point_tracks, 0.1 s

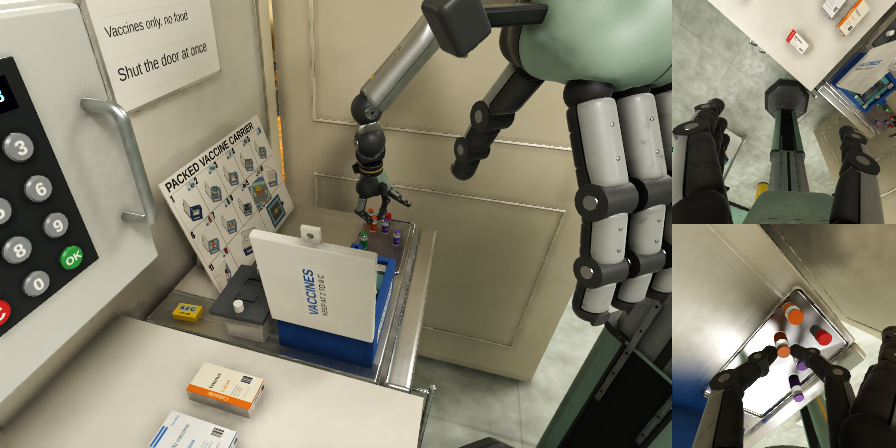R 107 -21 1108, 11 78 62, 85 -39 35, 13, tips 0 -16 145, 23 102 129, 0 14 148, -23 101 130. L 127 -10 260, 0 82 57, -31 -54 78, 126, tips 0 76 145, 23 -74 147, 0 -74 147, -23 -74 147. Base. Camera 665, 1 -82 -57
0: (371.2, 179.1, 1.034)
1: (368.6, 217.9, 1.102)
2: (378.2, 213.3, 1.114)
3: (0.000, -0.016, 0.145)
4: (0.023, 0.102, 0.129)
5: (0.000, 0.014, 0.148)
6: (-0.023, 0.101, 0.130)
10: (599.6, -2.2, 0.192)
11: (466.1, 161.5, 0.317)
12: (629.0, 281.9, 0.202)
13: (0.000, 0.076, 0.145)
14: (0.023, -0.074, 0.147)
15: (0.000, -0.074, 0.147)
16: (-0.023, -0.074, 0.147)
base: (0.000, 0.000, 0.000)

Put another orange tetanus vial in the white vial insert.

0: (371.1, 179.1, 1.034)
1: (370.4, 217.0, 1.105)
2: (376.3, 214.2, 1.112)
3: (0.000, -0.016, 0.144)
4: (0.023, 0.100, 0.132)
5: (0.000, 0.011, 0.145)
10: (598.6, -1.7, 0.192)
11: (465.5, 161.6, 0.317)
12: (627.8, 282.0, 0.203)
